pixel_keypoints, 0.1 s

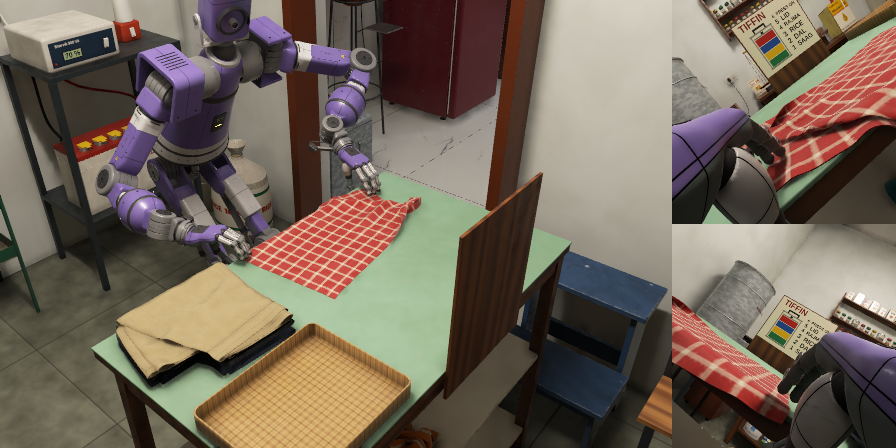R -250 87 1664, 67 72 16, 65 -47 -60, 50, tips 15 14 124, 21 79 126, 4 79 125, -12 80 122. L 75 -99 1944, 26 95 20, -50 -4 86, 90, tips 15 5 125, 21 -99 125, 4 -99 125, -12 -100 122. Base. Camera 1766, -2 -84 -54

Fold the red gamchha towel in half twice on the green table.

R370503503395562504411543502t500500500i500500500r500500500 L514394501513452503535452499i500500500m500501500 B500500500
